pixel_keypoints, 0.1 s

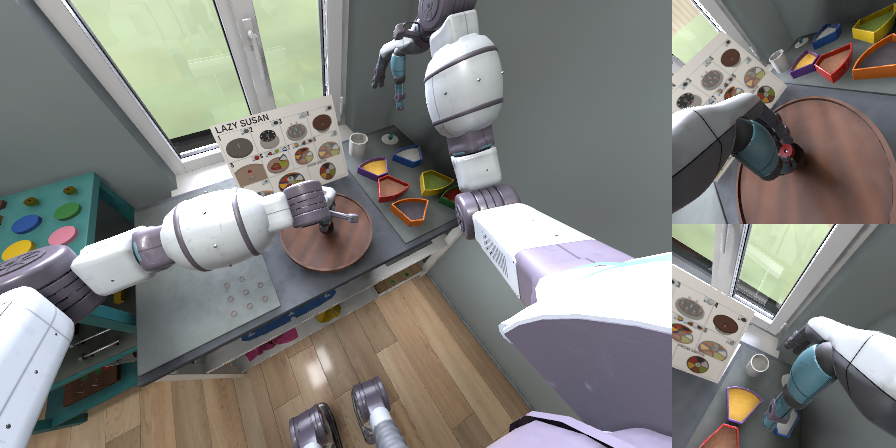R 160 -403 686, 0 56 83, -37 -77 52, 119, tips 21 -14 152, 30 130 154, 6 130 155. L -33 -12 706, -2 55 83, -9 83 -55, 19, tips 22 -33 153, 34 -74 155, 9 -71 155. Base. Head -22 56. Camera 673, 0 -55 -83

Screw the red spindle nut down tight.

R559232500t500500500 L487455500487496507490489492t501485496i498510497m499504497 B500500500 E501500
